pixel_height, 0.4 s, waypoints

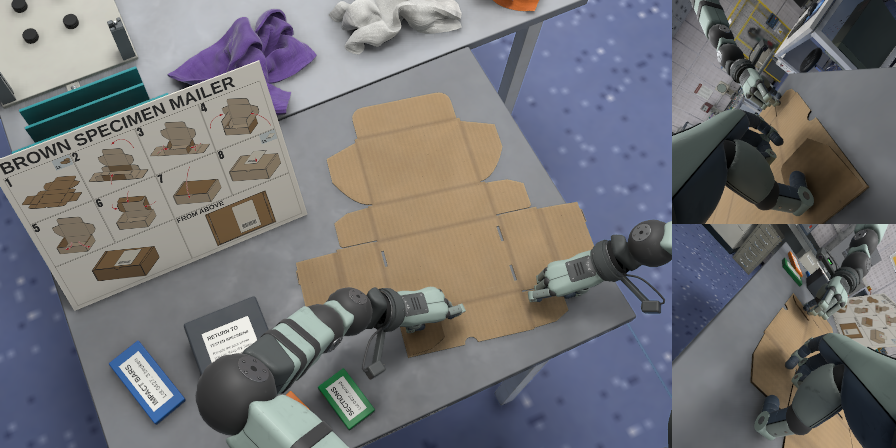R 331 1286 423, -16 99 -1, -97 -16 -18, 24, tips 14 14 90, 13 64 91, 5 37 62, -8 34 56. L 142 1274 381, 29 95 9, -92 31 -23, 23, tips 14 -14 90, 13 -63 92, 5 -37 62, -8 -34 55. Base. Camera 1287, -2 92 40, 100 2 0

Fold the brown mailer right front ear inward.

R547297006499500501499t500501500i500500500m500500500r500500500 L435322006499500499505t503506500i500500500m500500500r501500500 B500500500
